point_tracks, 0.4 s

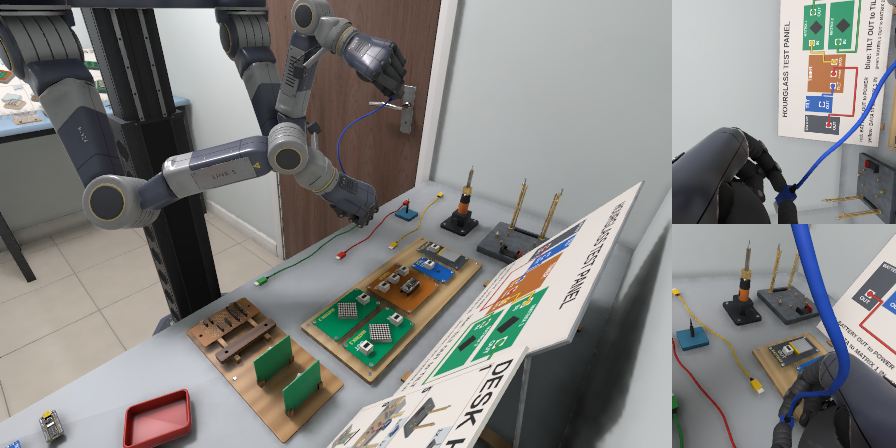R 44 -12 757, 5 60 80, 99 4 -9, 0, tips 18 36 106, 19 54 108, 6 43 69, -9 40 61, -21 39 55. L 127 -256 711, 71 50 48, -31 -39 87, 2, tips 18 -34 107, 18 -58 108, 6 -45 62, -10 -43 56, -22 -42 51. Base. Camera 491, 1 -85 -53
0: (355.0, 178.5, 0.661)
1: (350.8, 217.3, 0.758)
2: (360.1, 217.6, 0.756)
3: (0.018, 0.036, 0.106)
4: (0.019, 0.054, 0.108)
5: (0.006, 0.043, 0.069)
6: (-0.009, 0.040, 0.061)
7: (-0.021, 0.039, 0.055)
10: (357.2, 52.4, 0.653)
11: (395.2, 95.8, 0.721)
12: (400.4, 96.7, 0.702)
13: (0.018, -0.034, 0.107)
14: (0.018, -0.058, 0.108)
15: (0.006, -0.045, 0.062)
16: (-0.010, -0.043, 0.056)
17: (-0.022, -0.042, 0.051)
base: (0.000, 0.000, 0.000)

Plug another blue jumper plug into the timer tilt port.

0: (348.5, 152.6, 0.627)
1: (349.5, 202.7, 0.713)
2: (359.0, 203.8, 0.707)
3: (0.020, 0.055, 0.094)
4: (0.023, 0.035, 0.095)
5: (0.006, 0.043, 0.065)
6: (-0.009, 0.040, 0.058)
7: (-0.021, 0.039, 0.053)
10: (376.3, 70.9, 0.732)
11: (394.9, 121.8, 0.799)
12: (400.7, 121.8, 0.782)
13: (0.019, -0.043, 0.103)
14: (0.020, -0.049, 0.102)
15: (0.006, -0.045, 0.063)
17: (-0.021, -0.041, 0.051)
